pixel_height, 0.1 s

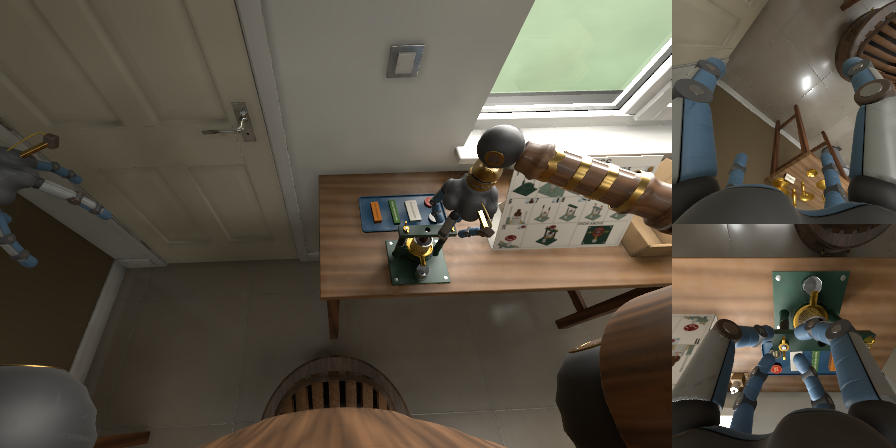R 319 678 426, 0 100 0, -74 1 68, 47, tips 0 -33 179, 34 0 179, 0 34 179, -34 0 179. L -631 539 364, 0 100 0, 100 0 5, 195, tips 0 110 179, 110 0 179, 0 -110 179, -110 0 179. Base. Camera 855, 0 84 54, 100 0 0

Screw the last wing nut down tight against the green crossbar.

R451224177500500500490t500505500i496500500m500494500r505500500 L052215315500500500500 B500500500
